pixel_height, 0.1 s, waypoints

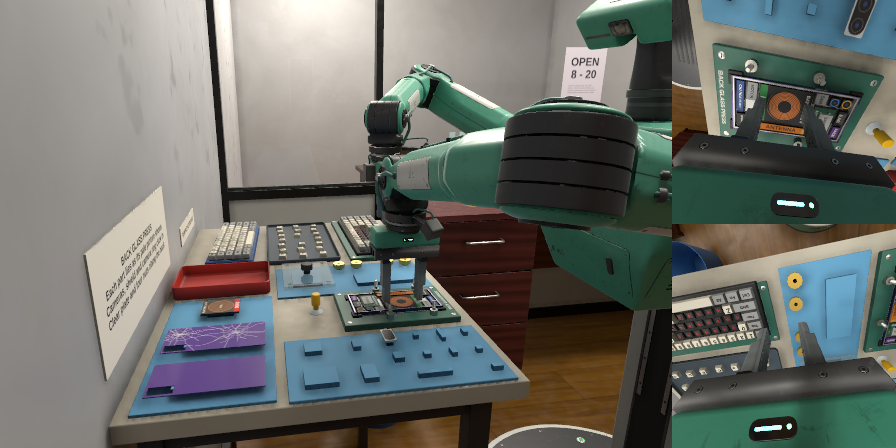R 104 260 993, 0 100 0, 15 0 -99, 36. L 113 341 753, 0 100 0, -99 0 -15, 47. Base. Camera 377, 0 27 96, 100 1 0

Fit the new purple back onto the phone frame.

R383213117501500501500 L401292037501500500500 B500500500
